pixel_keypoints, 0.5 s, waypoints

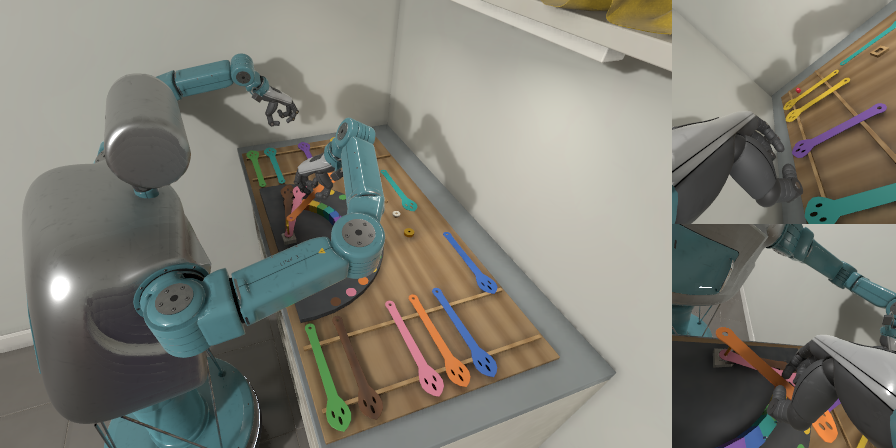R -59 -72 988, -1 74 67, -88 -32 34, 6, tips 18 31 107, 18 60 108, 6 43 71. L -176 -328 1253, -1 74 67, -83 37 -42, 13, tips 18 -27 106, 17 -67 107, 6 -44 74. Base. Camera 719, 1 -74 -67

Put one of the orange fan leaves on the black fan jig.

R462390522468450523461447517t500501499i500498499m500500501 L443298500t499501500i500500501m500500499 B500500500
